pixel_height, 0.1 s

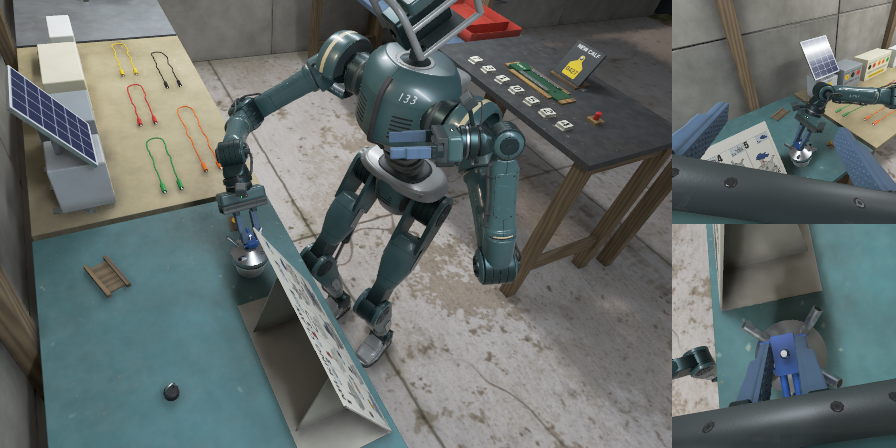R -111 862 809, 27 83 -49, -88 0 -48, 23. L 180 517 763, -98 21 6, 13 33 93, 110. Base. Camera 983, 8 70 71, 99 -12 0

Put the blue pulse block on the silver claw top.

R249237115500500500491 L395144466 B500500500
